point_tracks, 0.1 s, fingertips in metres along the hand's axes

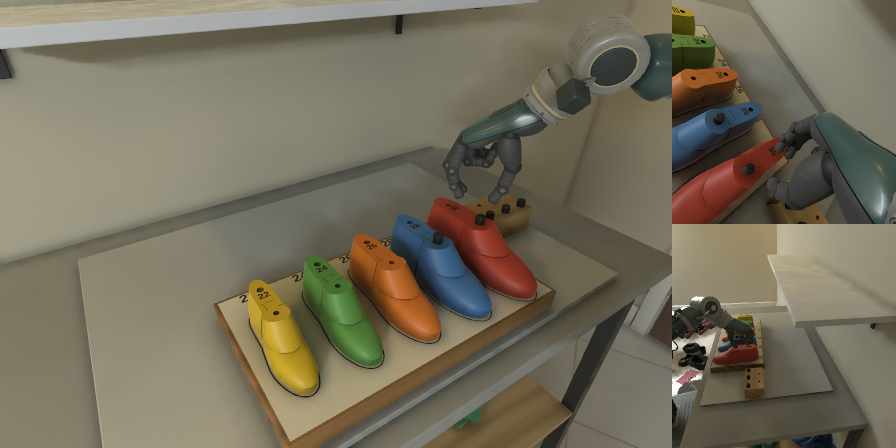R 207 -48 600, 1 84 54, -87 -26 42, 32, tips 15 23 124, 24 70 125, 6 71 125, -10 40 66, -21 39 59. Base. Camera 1226, -1 -84 -54
0: (492.8, 108.9, 0.535)
1: (494.9, 194.5, 0.589)
2: (458.7, 186.5, 0.611)
3 thumb: (0.015, 0.023, 0.124)
4 index: (0.024, 0.070, 0.125)
5 middle: (0.006, 0.071, 0.125)
6 ring: (-0.010, 0.040, 0.066)
7 little: (-0.021, 0.039, 0.059)
base: (0.000, 0.000, 0.000)

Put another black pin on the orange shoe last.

0: (513.9, 110.3, 0.574)
1: (513.4, 191.3, 0.625)
2: (481.0, 181.5, 0.654)
3 thumb: (0.016, 0.023, 0.124)
4 index: (0.024, 0.071, 0.125)
7 little: (-0.021, 0.039, 0.060)
base: (0.000, 0.000, 0.001)
